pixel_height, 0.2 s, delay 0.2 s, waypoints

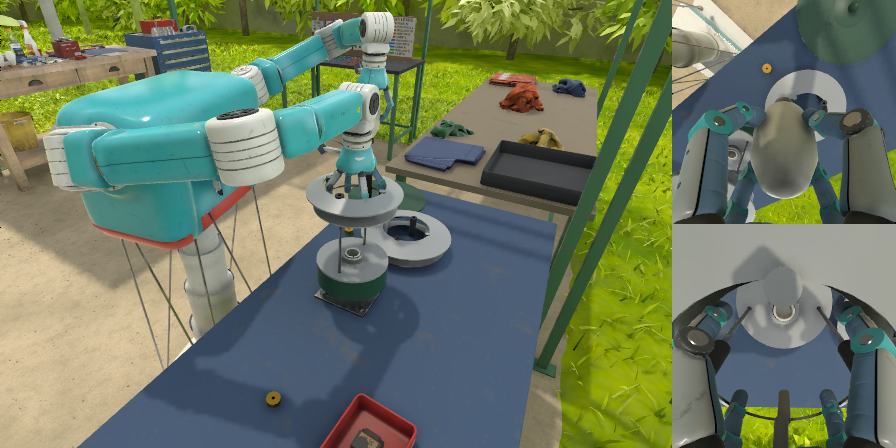R 48 407 735, 2 100 -2, 97 -1 26, 111, tips 0 -63 125, 62 0 125, 0 62 126, -62 0 126. L 98 306 1024, 0 100 0, 35 0 94, 45, tips 0 29 122, 29 0 123, 0 -29 122, -29 0 122. Base. Camera 679, 1 54 84, 100 -1 0

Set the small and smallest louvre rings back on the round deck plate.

R355215230502500501515t500487496i521500492m500526488r474500488 L370115372500501500486t501471485i456499471m509542471r534498480 B500500500
